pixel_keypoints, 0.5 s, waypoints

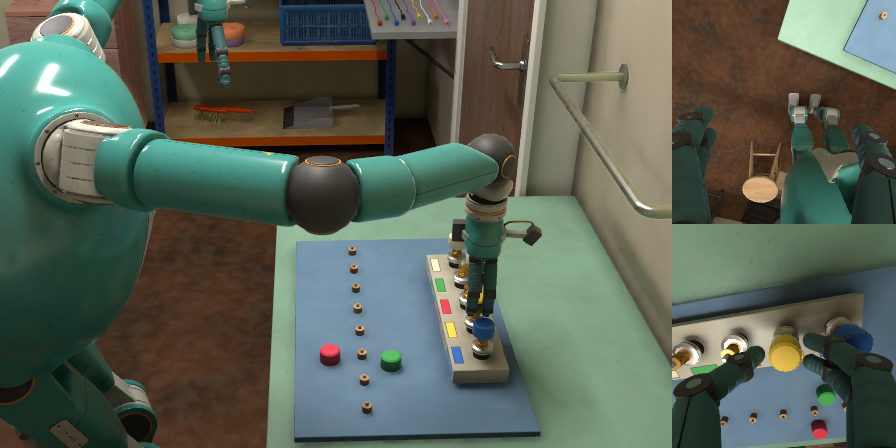R 218 113 1406, 0 87 49, -8 49 -87, 36, tips 0 -27 145, 12 26 146, -12 26 147. L -222 -291 1690, 0 87 49, 33 46 -82, 126, tips 0 75 145, 12 -74 147, -12 -74 147. Base. Camera 880, 0 -87 -49

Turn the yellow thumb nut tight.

R645507499624601490654616508t500500500i500500500m500501500 L375168500
